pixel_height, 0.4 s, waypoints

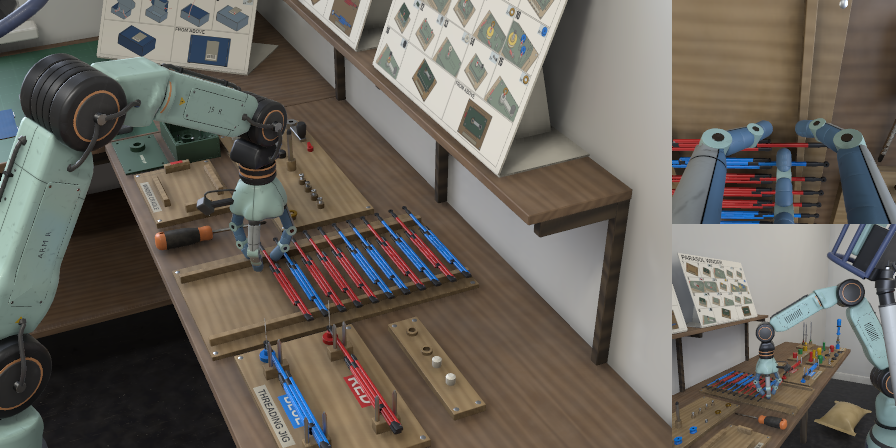R -159 923 1381, -4 100 -2, 13 3 99, 32, tips 0 -23 146, 21 11 146, -21 12 146. Base. Camera 952, -2 53 85, 100 4 0

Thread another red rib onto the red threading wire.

R253263028501481499501t500500500i500500500m500500500 B500500500
